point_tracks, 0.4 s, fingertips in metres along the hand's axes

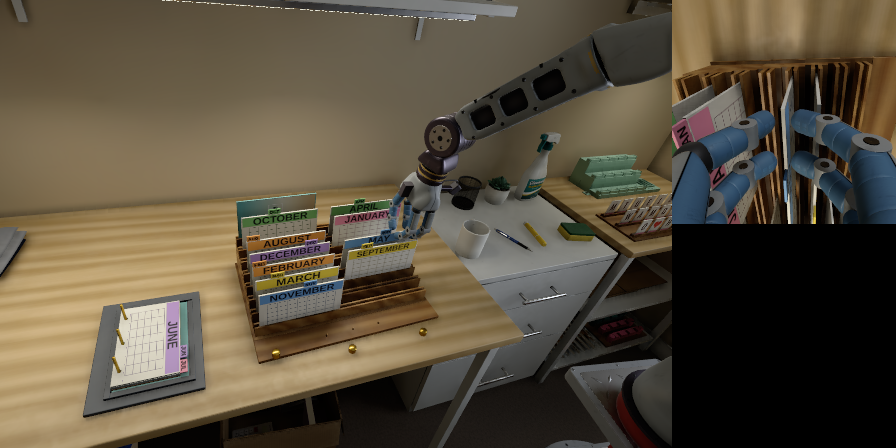R 154 11 877, -24 71 66, 31 70 -64, 12, tips 18 -14 147, 18 14 147, -18 13 146, -18 -14 146. Base. Camera 1458, 10 -81 -58
0: (422.5, 187.7, 0.798)
1: (399.1, 223.2, 0.887)
2: (404.9, 232.9, 0.867)
3 thumb: (0.018, -0.014, 0.147)
4 index: (0.018, 0.014, 0.147)
5 middle: (-0.018, 0.013, 0.146)
6 ring: (-0.018, -0.014, 0.146)
base: (0.000, 0.000, 0.000)

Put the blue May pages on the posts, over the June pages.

0: (422.1, 189.9, 0.801)
1: (399.7, 226.7, 0.886)
2: (403.5, 233.0, 0.873)
3 thumb: (0.018, -0.007, 0.147)
4 index: (0.018, 0.006, 0.147)
5 middle: (-0.018, 0.007, 0.147)
6 ring: (-0.018, -0.007, 0.147)
